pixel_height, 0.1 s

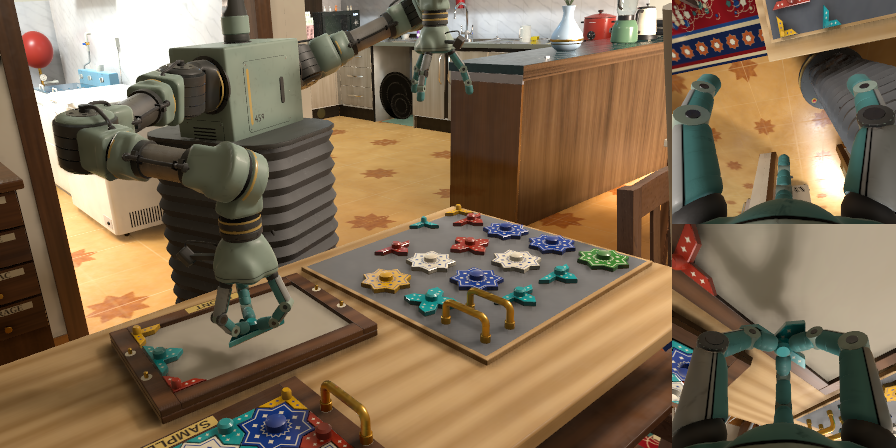R -149 446 787, 0 100 0, 65 0 76, 15, tips 0 -16 131, 13 7 131, -13 7 131. L 227 208 1468, 0 100 0, -53 0 -85, 142, tips 0 82 147, 71 -41 147, -71 -41 147. Base. Camera 507, -2 34 94, 100 6 0

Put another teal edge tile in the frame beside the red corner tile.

R232349045500516500485t500504497i493497496m506496496 L434090299
